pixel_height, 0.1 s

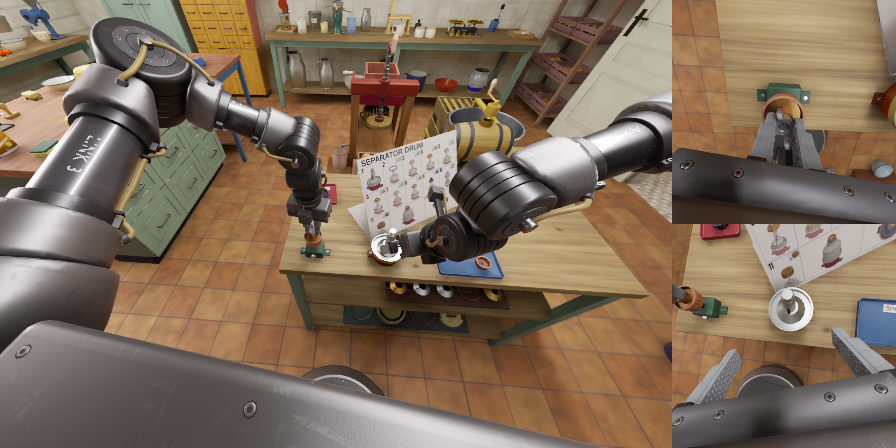R 171 444 301, -12 87 49, 97 0 23, 110. L -69 526 408, 0 100 1, 97 0 -25, 19. Base. Camera 647, 0 77 63, 100 0 0

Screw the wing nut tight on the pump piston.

R406243203 L311229120500515500481
